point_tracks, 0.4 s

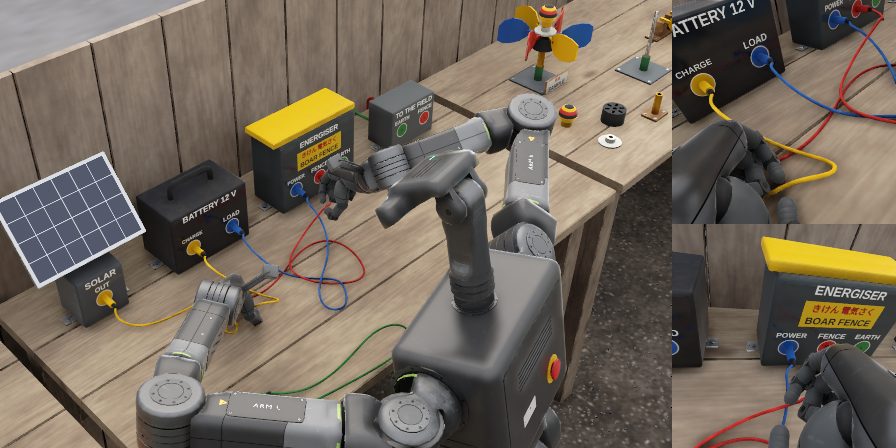R -24 -29 1862, -42 75 52, -28 -65 71, 10, tips 18 29 107, 17 66 108, 6 43 74, -10 40 66, -21 39 59. L -157 169 1759, 36 56 74, 39 63 -67, 6, tips 18 -32 106, 18 -62 108, 6 -44 74, -10 -41 66, -21 -39 59. Base. Camera 1236, 0 -78 -63
0: (348.5, 162.9, 1.800)
1: (325.3, 213.6, 1.851)
2: (321.2, 204.1, 1.873)
3: (0.018, 0.029, 0.107)
4: (0.017, 0.066, 0.108)
5: (0.006, 0.043, 0.074)
6: (-0.010, 0.040, 0.066)
7: (-0.021, 0.039, 0.059)
10: (225.0, 278.5, 1.670)
11: (255.5, 315.4, 1.750)
12: (251.0, 306.1, 1.768)
13: (0.018, -0.032, 0.106)
14: (0.018, -0.062, 0.108)
15: (0.006, -0.044, 0.074)
16: (-0.010, -0.041, 0.066)
17: (-0.021, -0.039, 0.059)
base: (0.000, 0.000, 0.000)

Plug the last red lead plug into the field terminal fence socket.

0: (348.5, 162.9, 1.800)
1: (325.3, 213.6, 1.851)
2: (321.2, 204.1, 1.872)
3: (0.018, 0.028, 0.106)
4: (0.017, 0.065, 0.108)
7: (-0.021, 0.040, 0.059)
10: (225.4, 278.2, 1.670)
11: (255.3, 314.0, 1.752)
12: (251.8, 306.8, 1.766)
13: (0.018, -0.037, 0.106)
14: (0.019, -0.054, 0.108)
15: (0.006, -0.044, 0.075)
17: (-0.021, -0.039, 0.060)
